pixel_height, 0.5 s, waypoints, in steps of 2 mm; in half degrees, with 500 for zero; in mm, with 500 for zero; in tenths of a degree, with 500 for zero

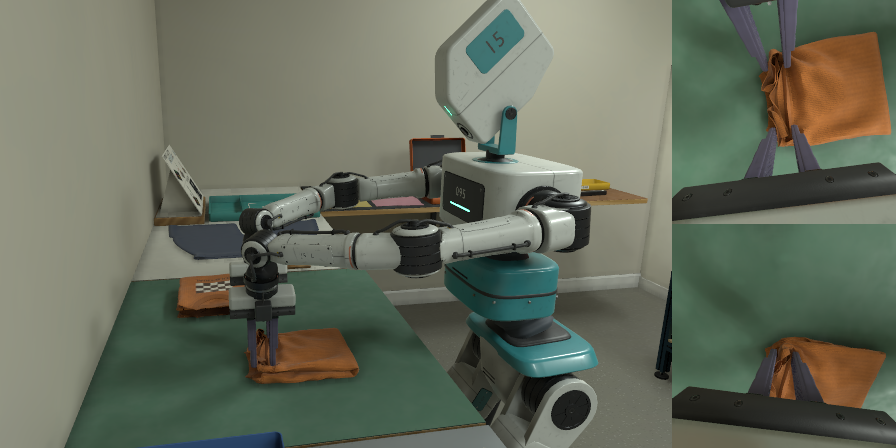R -170 571 1202, 3 99 -15, 98 0 19, 28. L -148 571 1075, -3 99 16, 98 0 19, 28. Base. Camera 1416, 0 25 97, 100 -1 0

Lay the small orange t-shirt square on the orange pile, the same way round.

R253328428500500505500 L255354428499500504500 B500500500
